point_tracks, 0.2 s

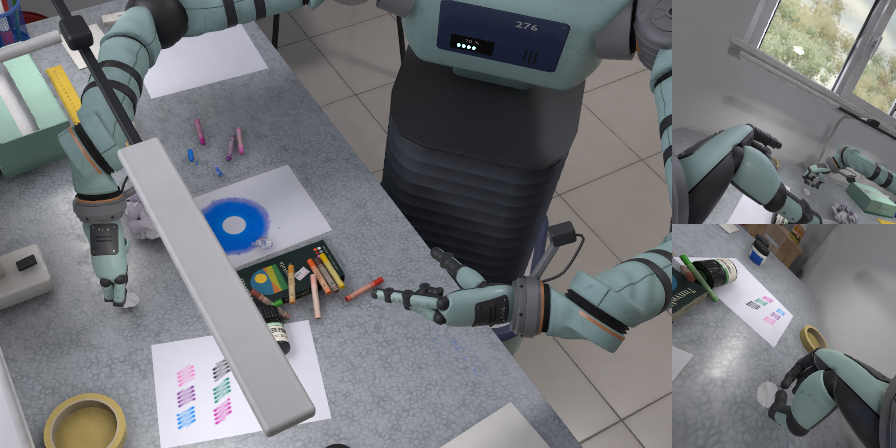R -286 87 1132, -5 58 82, 8 82 -57, 0, tips 15 32 89, 16 49 90, 5 36 60. L 81 55 930, -72 -38 58, 70 -41 59, 61, tips 13 11 103, 13 -89 104, 5 -37 62. Camera 963, 4 -64 -77
0: (105.8, 237.9, 1.034)
1: (121.7, 281.8, 1.138)
2: (120.7, 294.6, 1.127)
3: (0.015, 0.032, 0.089)
4: (0.016, 0.049, 0.090)
5: (0.005, 0.036, 0.060)
10: (499.5, 321.8, 0.860)
11: (431.8, 257.1, 0.954)
12: (384.5, 290.0, 0.907)
13: (0.013, 0.011, 0.103)
14: (0.013, -0.089, 0.104)
15: (0.005, -0.037, 0.062)

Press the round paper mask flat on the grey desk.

0: (105.6, 241.2, 1.043)
1: (120.6, 285.5, 1.146)
2: (120.3, 299.6, 1.133)
3: (0.015, 0.028, 0.090)
4: (0.015, 0.051, 0.091)
5: (0.005, 0.036, 0.062)
10: (499.7, 321.6, 0.860)
11: (432.0, 256.9, 0.954)
12: (384.6, 289.9, 0.907)
